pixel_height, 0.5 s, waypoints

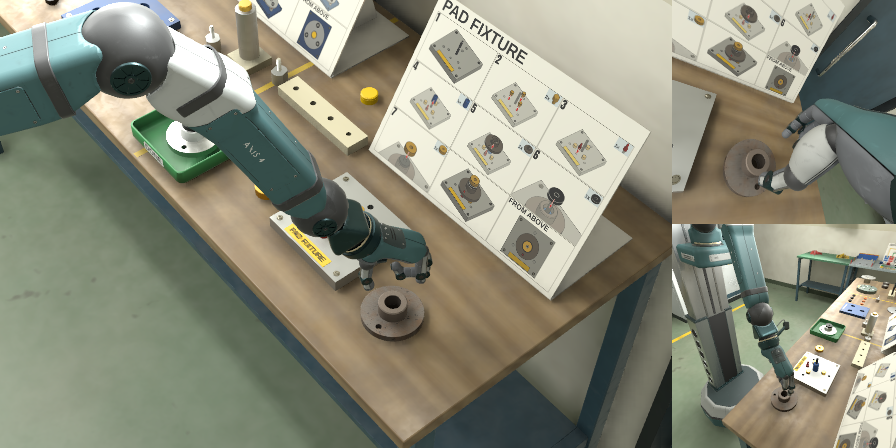R 78 1227 959, -1 100 5, 99 1 16, 40, tips 16 9 124, 15 84 125, 6 44 74. Camera 1320, -1 75 66, 100 1 0

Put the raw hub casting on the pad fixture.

R393299038501501500489t499507500i500491500m500500500
